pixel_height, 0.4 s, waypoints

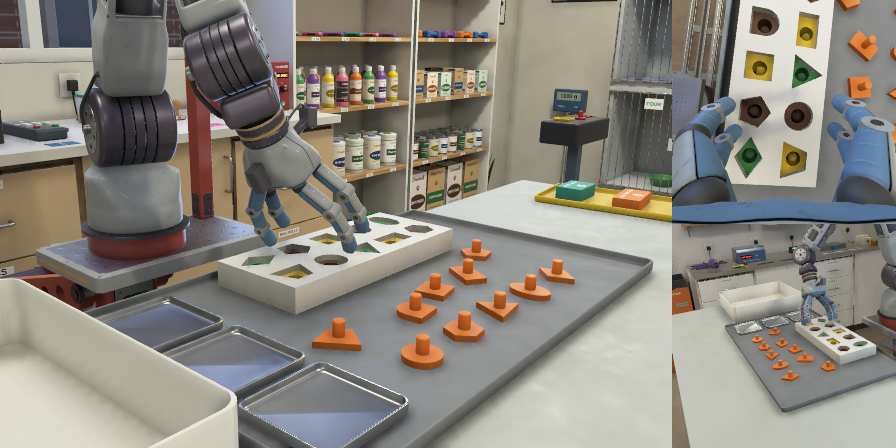R -27 241 828, 35 87 34, 83 -12 -55, 108, tips 18 -62 147, 18 62 147, -18 62 147, -18 -62 147. Base. Camera 318, 0 27 96, 100 -1 0

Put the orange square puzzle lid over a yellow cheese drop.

R328230078496500504476t500510500i500483500m500482500r500517500 B500500500
